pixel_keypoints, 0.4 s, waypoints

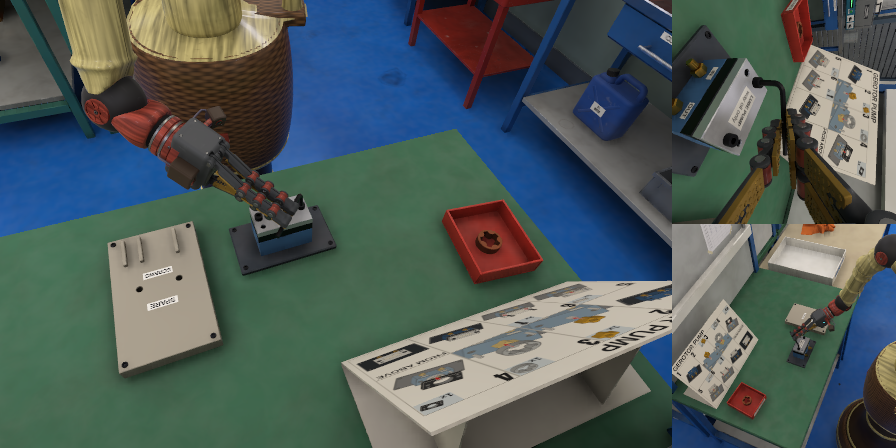R -84 -17 633, 81 56 18, 46 -41 -79, 5. Base. Camera 619, 5 -60 -80

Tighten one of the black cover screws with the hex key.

R372406511434482505439475510 B500500500
